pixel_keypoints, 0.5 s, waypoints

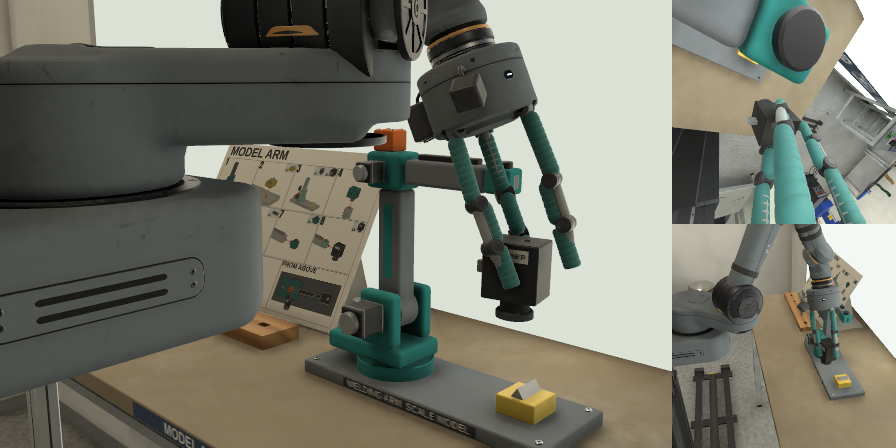R 186 36 677, 32 95 -3, 87 -28 42, 50. Base. Camera 373, -1 -98 -19

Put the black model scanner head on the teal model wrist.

R711264553720447554776423533 B500500500
